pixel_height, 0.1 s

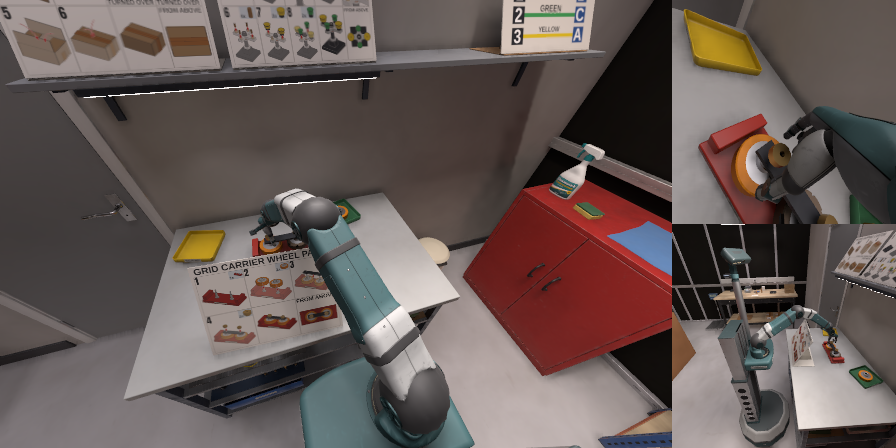R -283 704 650, 3 100 -5, -57 6 82, 54, tips 15 -1 125, 15 94 126, 6 44 74. Base. Camera 792, 0 69 72, 100 0 0

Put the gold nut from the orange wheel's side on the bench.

R269238078500500500486t500511490i500489488m500500500
